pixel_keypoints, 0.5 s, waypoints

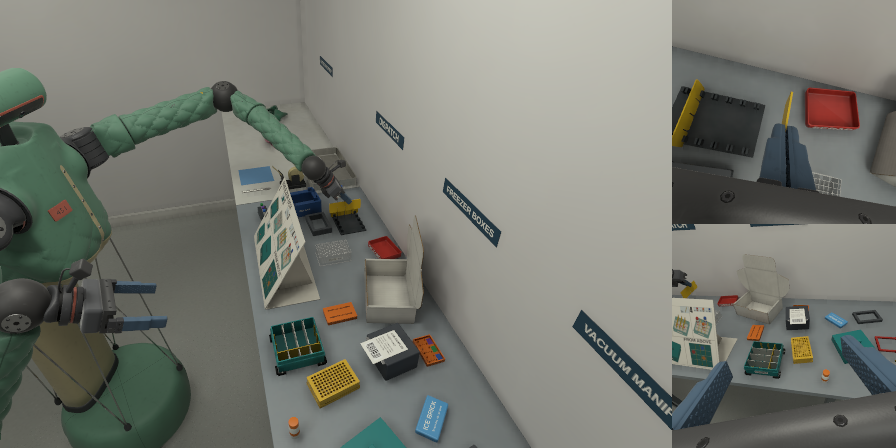R -354 156 785, 80 11 59, 51 39 -77, 110. L 47 -93 1574, 61 52 60, 28 56 -78, 1. Base. Camera 1042, 0 -81 -59

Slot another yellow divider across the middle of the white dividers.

R247619500314592500325646500 L486462371508493379507490374 B500500500
